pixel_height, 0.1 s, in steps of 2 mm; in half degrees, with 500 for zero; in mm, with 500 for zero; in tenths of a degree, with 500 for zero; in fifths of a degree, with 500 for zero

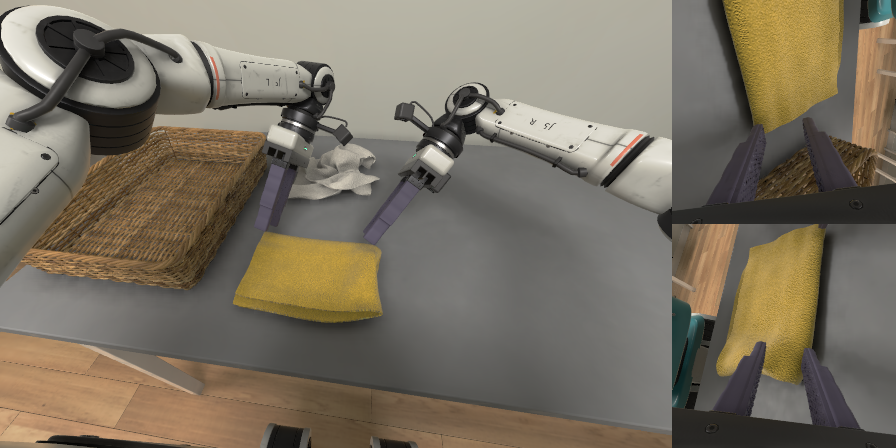R 66 330 297, -58 68 -44, 10 60 79, 41. L -130 329 327, -35 77 -53, -11 -60 -79, 43. Base. Head 6 46. Camera 1169, 0 72 70, 100 0 0

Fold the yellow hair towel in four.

R372220431513500499506 L267209431514500499502 B500500500
